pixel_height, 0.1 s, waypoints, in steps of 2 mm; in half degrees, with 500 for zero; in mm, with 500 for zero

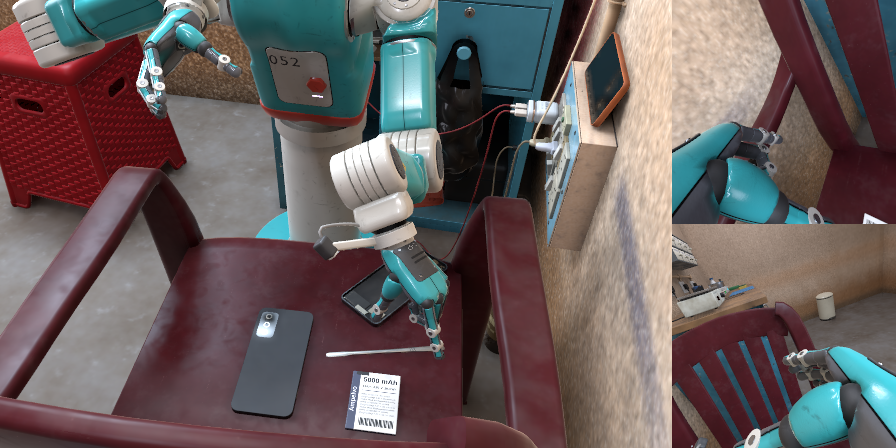R -131 285 503, 58 36 -73, -79 3 -62, 63, tips 10 -8 81, 14 69 82, 3 70 83, -8 70 80, -19 69 68. L 64 492 376, -11 97 -24, -74 8 66, 47, tips 10 8 81, 10 -69 82, 4 -29 49, -7 -26 44, -14 -26 39. Camera 1110, -1 68 74, 100 1 0

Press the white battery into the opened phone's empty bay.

R197083412500500500500 L398345291502485501501t500500500i500500500m500500500r500500500l500500500
